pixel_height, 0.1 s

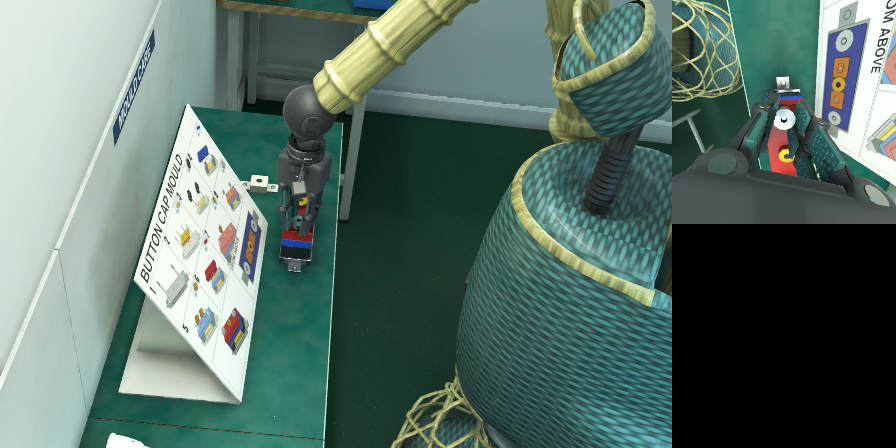R 36 999 1101, 0 100 -1, -92 0 39, 23. Camera 1099, 7 67 74, 99 -10 0

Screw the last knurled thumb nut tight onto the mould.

R298217101501473500513
